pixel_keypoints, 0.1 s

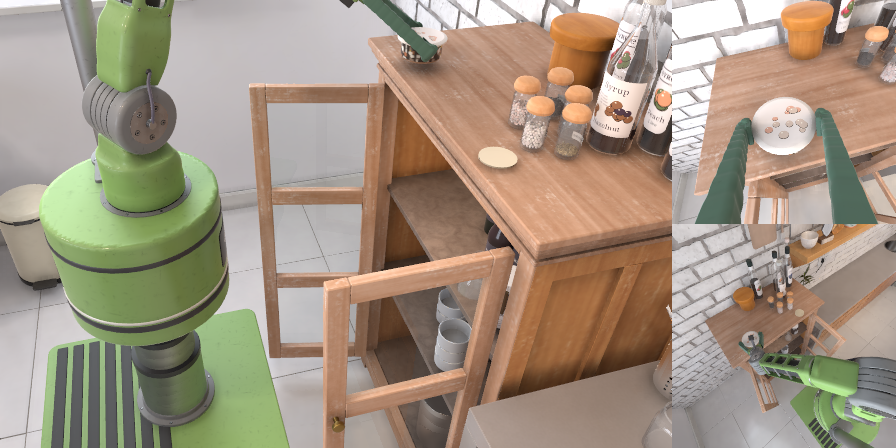R 195 -425 1457, 74 45 50, 14 62 -77, 114. Camera 1898, 2 -78 -62

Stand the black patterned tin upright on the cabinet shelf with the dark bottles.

R527177492560209490571242493
